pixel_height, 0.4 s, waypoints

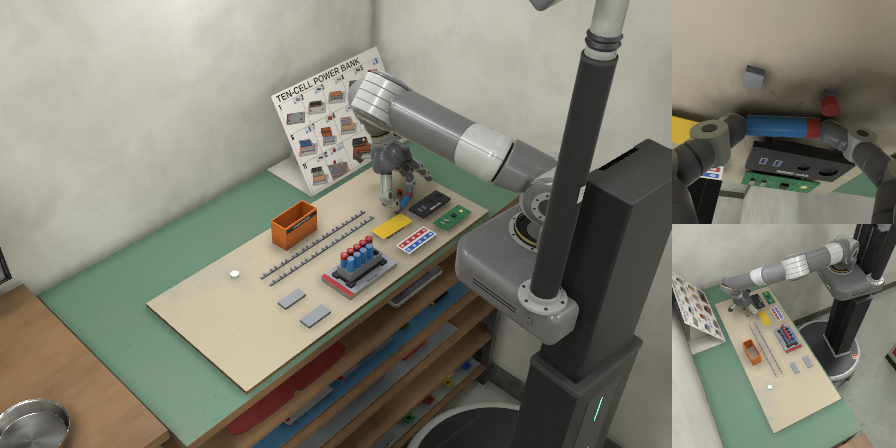R 178 1245 1634, 32 93 -18, 48 0 88, 60, tips 0 -44 171, 30 112 167, 0 40 173, -30 109 169. Base. Camera 1278, 0 63 77, 100 0 0

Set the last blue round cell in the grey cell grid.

R386188053514505522485t500509498i500490506m500489497r500491506 B500500500
